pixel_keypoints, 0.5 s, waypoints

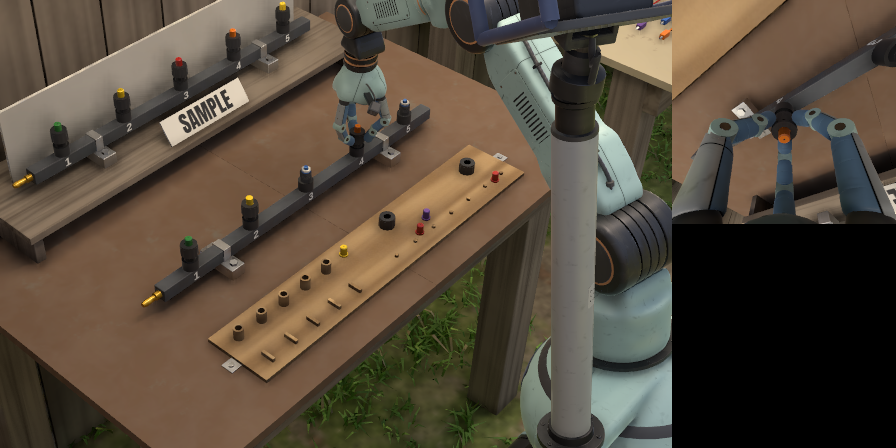R 40 -167 2058, -2 76 65, -97 -18 18, 23, tips 0 -19 146, 18 9 147, -16 11 147. Base. Camera 2109, 2 -76 -65

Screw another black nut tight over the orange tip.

R523281500523369497518357503t500521489i474487483m525483482 B500500500
